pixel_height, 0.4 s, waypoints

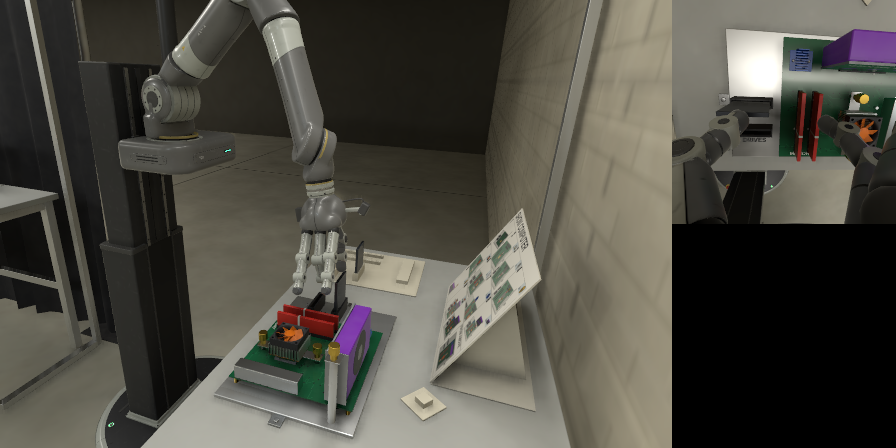R 8 411 820, 18 98 -12, -32 -6 -94, 80, tips 0 -53 176, 30 124 157, 0 50 178, -30 125 157. Base. Camera 566, 1 34 94, 100 -3 0

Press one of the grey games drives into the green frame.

R331274150500500500501t500500500i500499500m500500500r500500500 B500500500
